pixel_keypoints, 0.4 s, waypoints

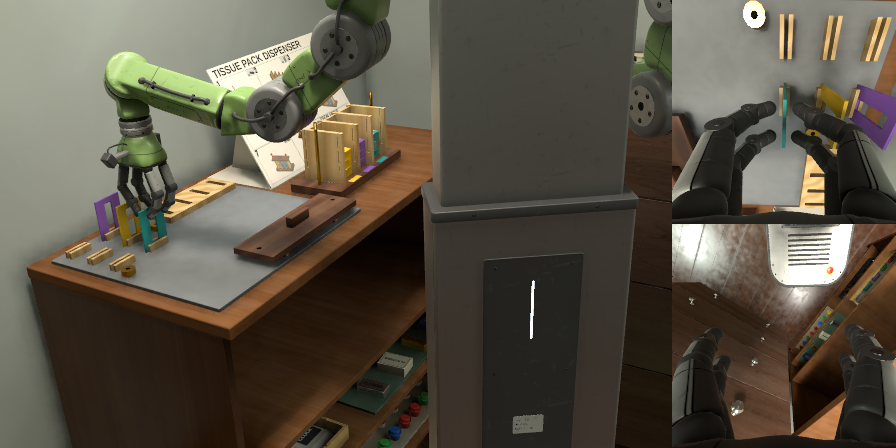R 402 -135 1514, 7 91 41, -100 7 1, 126, tips 18 -74 147, 18 74 147, -18 74 147, -18 -74 147. L -354 -31 1550, 7 91 41, -84 -16 51, 17, tips 18 17 146, 18 -16 147, -18 -17 147, -18 17 146. Base. Camera 672, -7 -91 -41

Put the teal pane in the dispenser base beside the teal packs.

R716297500 L305385500309473498320476501t500496500i500505500m500505500r500496500 B500500500
